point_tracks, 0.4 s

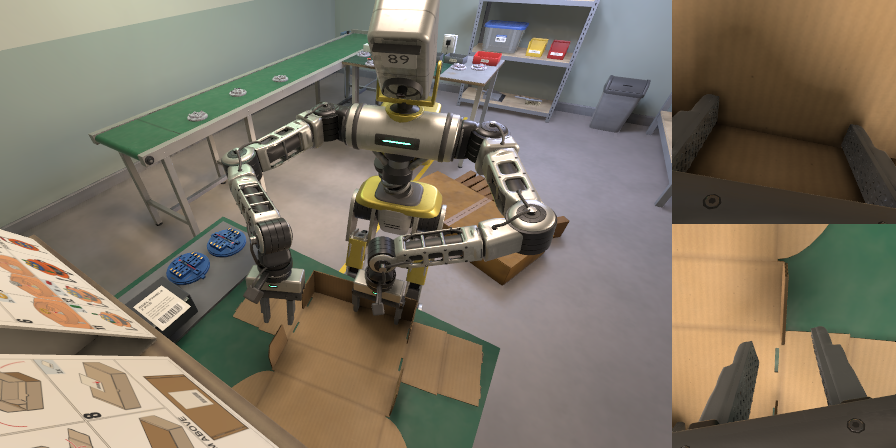R -125 204 719, -3 87 48, -99 -7 7, 42. L 102 223 828, 2 76 65, -93 -23 29, 95. Base. Camera 730, -3 -75 -66
0: (274.8, 272.3, 0.661)
1: (291.7, 317.4, 0.717)
2: (264.1, 314.8, 0.722)
10: (378.5, 280.7, 0.750)
11: (353.8, 304.6, 0.844)
12: (397.7, 318.5, 0.811)
base: (0.000, 0.000, 0.000)

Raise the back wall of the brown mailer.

0: (269.3, 288.2, 0.634)
1: (283.3, 338.3, 0.681)
2: (257.5, 329.0, 0.698)
10: (378.7, 283.4, 0.756)
11: (354.2, 306.8, 0.851)
12: (397.7, 320.7, 0.817)
